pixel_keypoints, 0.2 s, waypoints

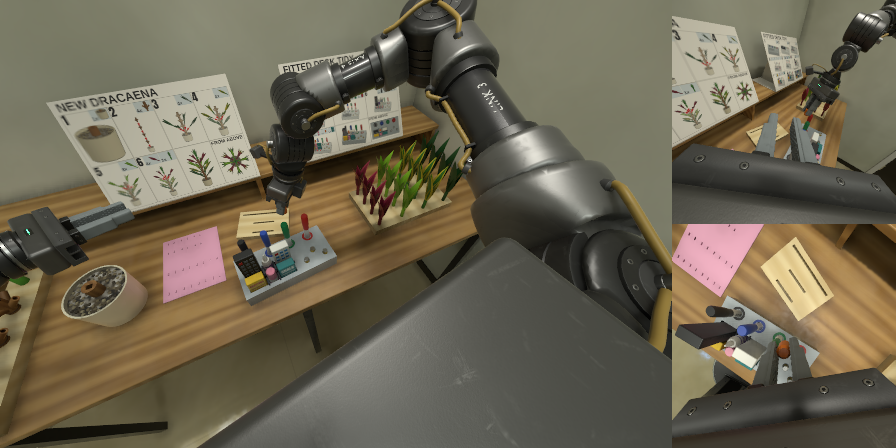R -141 -45 635, -26 54 80, 28 -75 60, 17. L -395 -21 439, 60 -48 64, 79 48 -38, 19. Base. Head -32 52. Camera 659, 0 -62 -79

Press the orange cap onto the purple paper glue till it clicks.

R437446436433502444435492430 L193534500 B500500500
